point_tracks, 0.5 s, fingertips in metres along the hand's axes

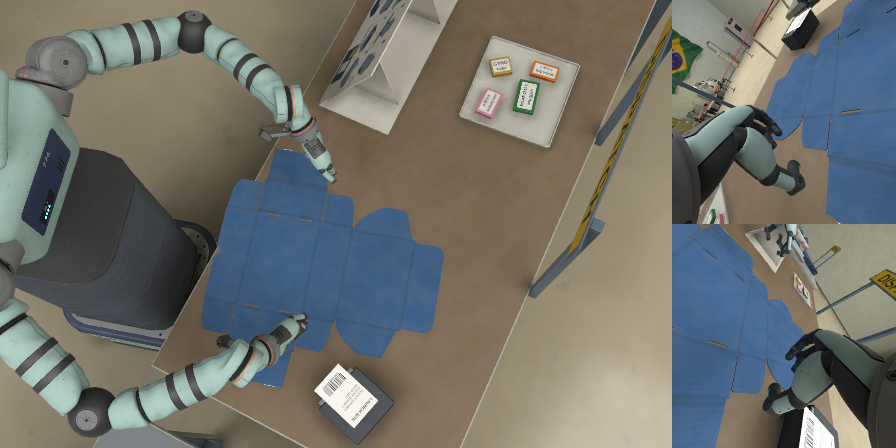R -89 239 1544, 20 32 93, 67 -73 11, 25, tips 13 13 92, 13 65 92, 5 37 61. L -26 -121 1655, 17 29 94, -58 -74 33, 26, tips 13 -12 92, 13 -65 91, 5 -37 62. Base. Camera 2422, -6 -30 -95
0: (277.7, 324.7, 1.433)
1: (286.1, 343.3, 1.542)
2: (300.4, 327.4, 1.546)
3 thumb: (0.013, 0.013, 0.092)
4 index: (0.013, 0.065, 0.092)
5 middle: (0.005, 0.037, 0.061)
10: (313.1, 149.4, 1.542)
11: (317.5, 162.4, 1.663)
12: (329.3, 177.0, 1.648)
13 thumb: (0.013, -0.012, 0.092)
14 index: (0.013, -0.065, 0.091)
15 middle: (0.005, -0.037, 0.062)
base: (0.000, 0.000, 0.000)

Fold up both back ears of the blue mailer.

0: (282.1, 327.6, 1.430)
1: (290.8, 346.1, 1.539)
2: (306.6, 329.8, 1.542)
3 thumb: (0.013, 0.011, 0.091)
4 index: (0.013, 0.067, 0.091)
5 middle: (0.005, 0.037, 0.062)
10: (318.5, 160.4, 1.531)
11: (327.3, 173.1, 1.651)
12: (335.5, 190.7, 1.632)
13 thumb: (0.013, -0.012, 0.091)
14 index: (0.013, -0.068, 0.091)
15 middle: (0.005, -0.037, 0.063)
